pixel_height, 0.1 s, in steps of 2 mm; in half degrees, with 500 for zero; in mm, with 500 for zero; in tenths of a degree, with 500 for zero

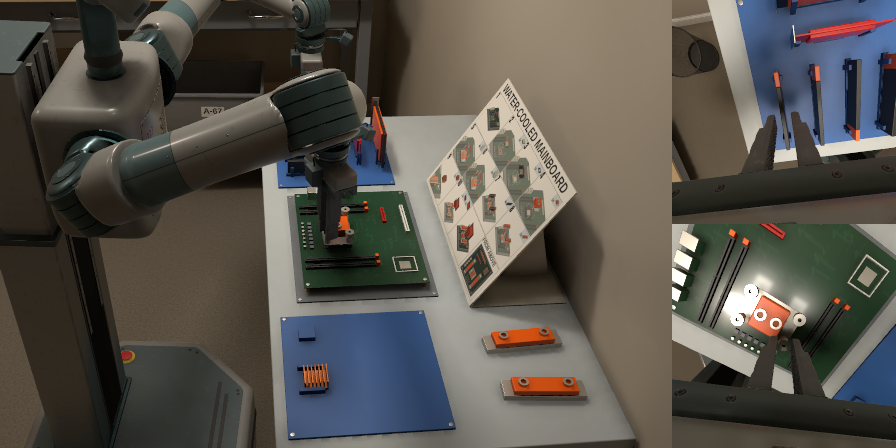R 17 941 1190, 0 100 -1, 47 0 -88, 21. L -33 940 1654, 0 100 0, 10 0 -99, 23. Base. Camera 1863, 2 61 79, 100 -4 0

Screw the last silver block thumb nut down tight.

R327228460500432500500 L308110461 B500500500
